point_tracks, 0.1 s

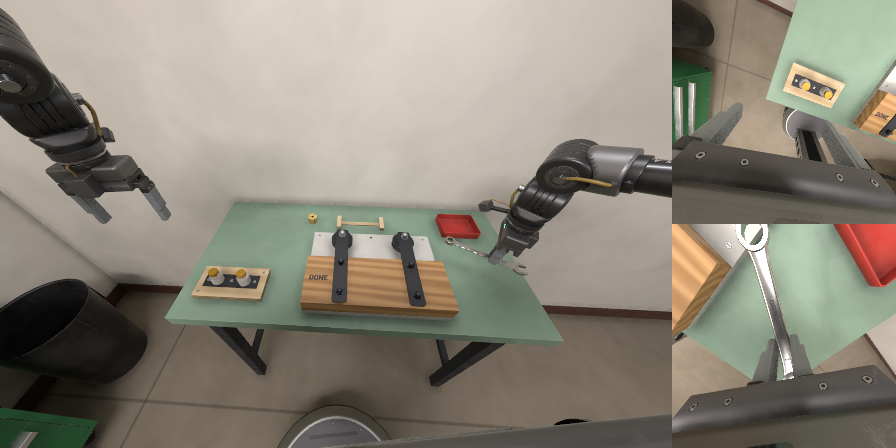R 441 91 623, 0 71 70, 56 -58 59, 18. L -416 -19 461, 0 71 70, 100 -5 5, 110. Base. Camera 1454, 0 -71 -70
0: (518.3, 225.2, 0.539)
1: (492.4, 260.2, 0.612)
2: (494.3, 251.1, 0.635)
10: (87.8, 161.0, 0.377)
11: (165.7, 212.4, 0.464)
12: (99.6, 215.6, 0.457)
base: (0.000, 0.000, 0.000)

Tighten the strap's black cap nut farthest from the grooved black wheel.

0: (509.1, 219.5, 0.546)
1: (487.6, 254.3, 0.620)
2: (484.0, 246.6, 0.639)
10: (88.1, 160.8, 0.377)
11: (165.9, 212.2, 0.464)
12: (99.8, 215.4, 0.458)
